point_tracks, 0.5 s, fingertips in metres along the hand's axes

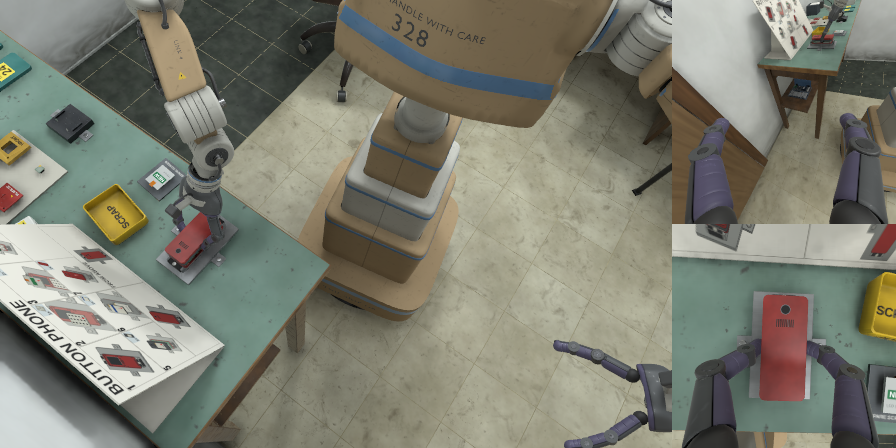R -288 24 963, -31 67 67, -81 -56 18, 42, tips 0 -30 145, 0 29 146. L 353 258 721, -92 10 39, 14 -83 54, 126, tips 0 75 146, 0 -74 147. Base. Camera 951, 7 -41 -91
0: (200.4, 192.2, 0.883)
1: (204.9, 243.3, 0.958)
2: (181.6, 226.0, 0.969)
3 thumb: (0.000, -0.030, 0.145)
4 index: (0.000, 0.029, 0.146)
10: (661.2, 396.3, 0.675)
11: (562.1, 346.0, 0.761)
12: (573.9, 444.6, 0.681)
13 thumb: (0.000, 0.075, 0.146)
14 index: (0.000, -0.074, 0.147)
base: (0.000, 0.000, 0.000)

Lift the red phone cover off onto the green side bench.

0: (199.0, 188.0, 0.868)
1: (200.9, 238.1, 0.944)
2: (182.9, 224.8, 0.953)
3 thumb: (0.000, 0.009, 0.128)
4 index: (0.000, -0.022, 0.117)
10: (660.8, 395.9, 0.675)
11: (561.8, 345.8, 0.761)
12: (573.7, 444.2, 0.682)
